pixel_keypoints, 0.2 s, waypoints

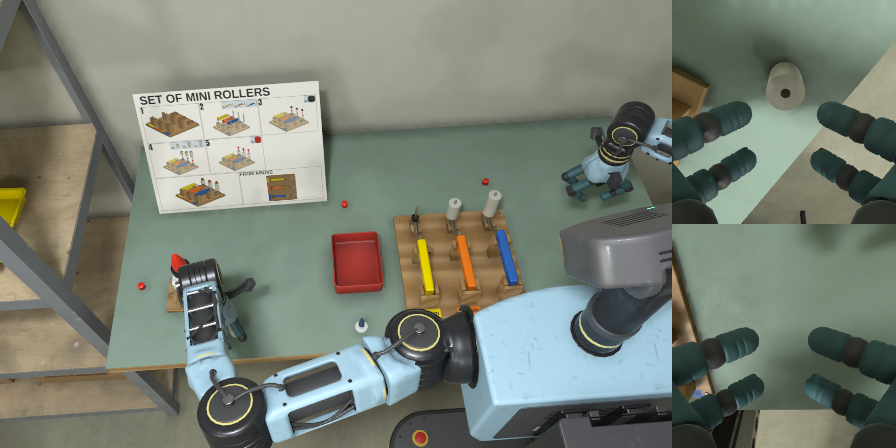R 554 -64 1222, 2 54 84, 100 -7 2, 28, tips 19 -22 109, 19 22 109, -19 22 109, -19 -22 109. L -235 220 1179, 2 55 84, 55 69 -46, 38, tips 19 27 112, 19 -27 111, -19 -27 111, -19 26 111. Base. Camera 1992, -2 -54 -84

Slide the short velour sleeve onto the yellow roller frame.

R771403500737456500761454500t500500500i500500500m500500500r500500500 L379621509396670510384642507t500500500i500500501m500500500r500500500 B500500500
